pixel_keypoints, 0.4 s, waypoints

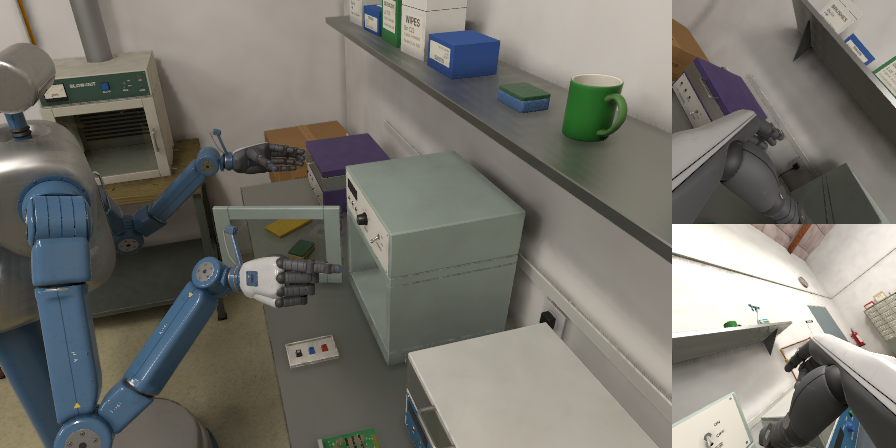R -21 97 1123, 97 -3 24, 24 -1 -97, 74, tips 21 2 177, 21 131 178, 9 62 105, -14 58 94, -30 56 84. L -168 -219 1718, 87 28 -41, -49 40 -77, 136, tips 21 15 175, 30 -148 177, 6 -149 178, -18 -150 173, -40 -147 146. Camera 1051, -4 -85 -52

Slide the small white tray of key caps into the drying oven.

R433587507475589522489568531t500500500i500500500m500500500r500500500l500499500 L423393500437415500463394500
